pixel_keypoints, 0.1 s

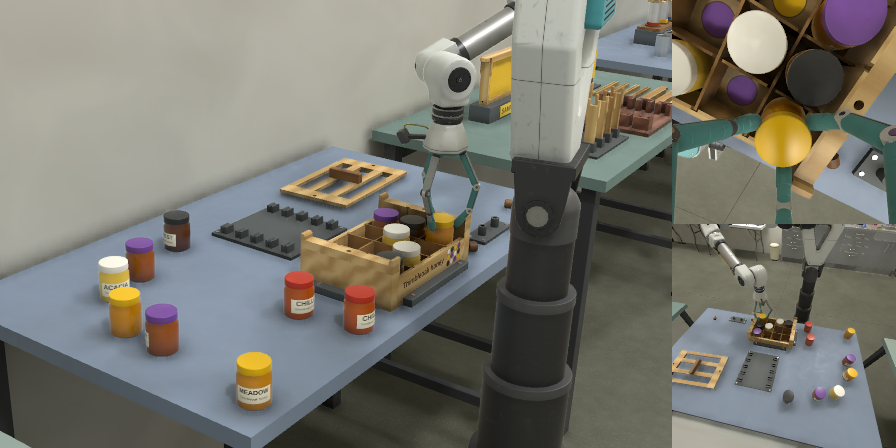R 205 -7 1929, -2 93 37, 58 -29 76, 47, tips 0 -30 199, 25 15 199, -26 15 199. Base. Camera 800, 3 -93 -37

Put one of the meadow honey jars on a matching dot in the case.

R606419503595511506609499500t500512497i487490496m514489496 B500500500
